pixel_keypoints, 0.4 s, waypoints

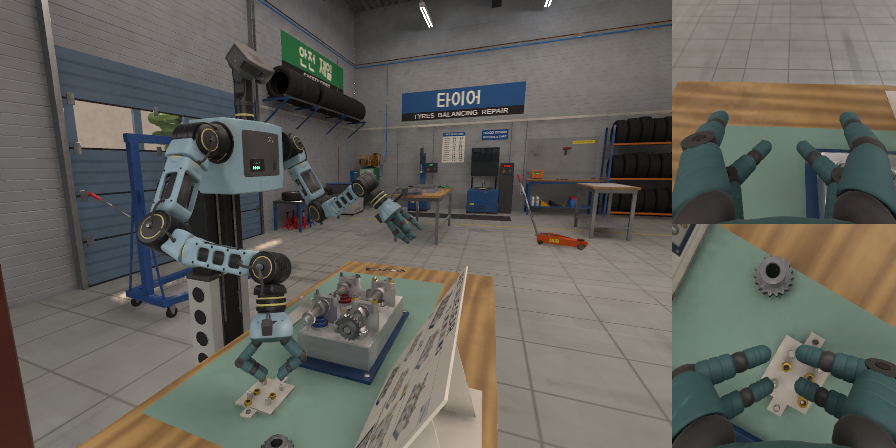R -123 307 654, 5 98 -18, -99 3 -10, 20, tips 19 -19 109, 19 18 109, -19 18 109, -19 -18 109. L 240 33 1079, 66 74 -14, -38 18 -91, 112, tips 19 66 131, 19 -66 131, -19 -22 132, -19 23 131. Base. Camera 463, -1 -99 -17

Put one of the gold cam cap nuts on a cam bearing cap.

R435671504446767502422768506t500500500i500501500m500501500r500500500 L548473500570521500577508500t500500499i500500500m500500500r500500500 B500500500
